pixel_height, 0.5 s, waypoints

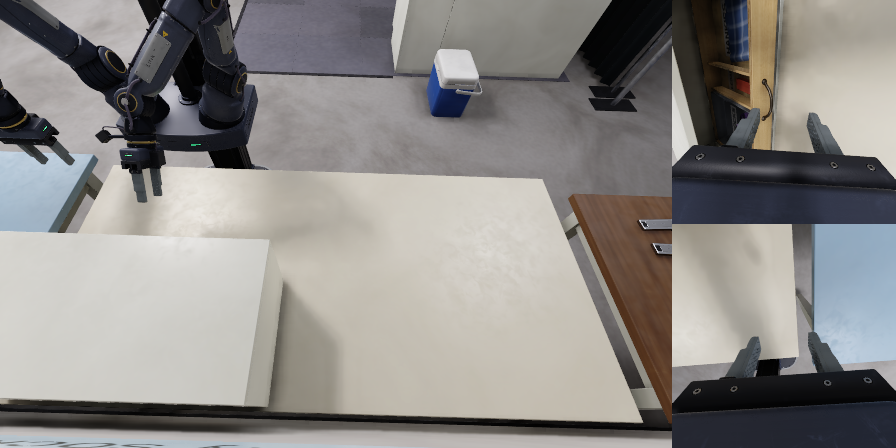R -730 622 569, 0 100 0, -100 0 3, 60. L -474 658 484, -2 77 -64, 2 64 77, 60. Base. Camera 824, 2 85 52, 100 -2 0

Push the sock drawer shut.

done
